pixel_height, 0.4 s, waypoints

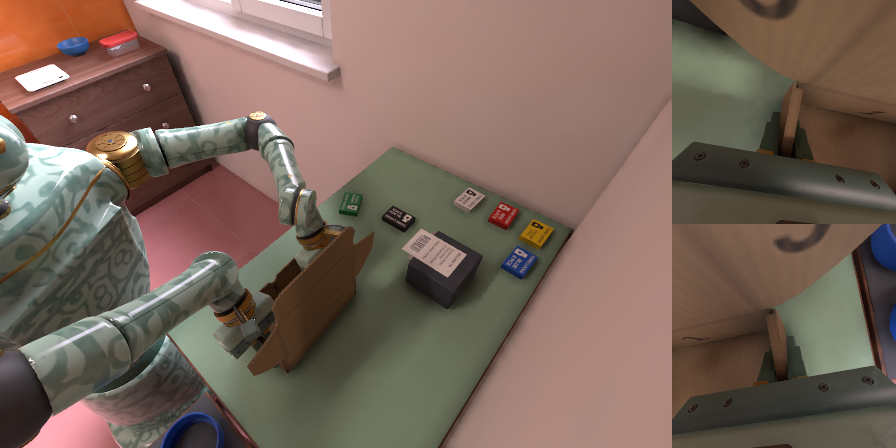R -156 662 244, 39 86 -33, -63 -2 -78, 9. L -27 666 407, 37 88 -31, -64 0 -77, 13. Base. Camera 686, -4 75 66, 100 6 0

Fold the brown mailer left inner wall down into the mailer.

R275357023498500500513 L341283022498499498509 B500500500
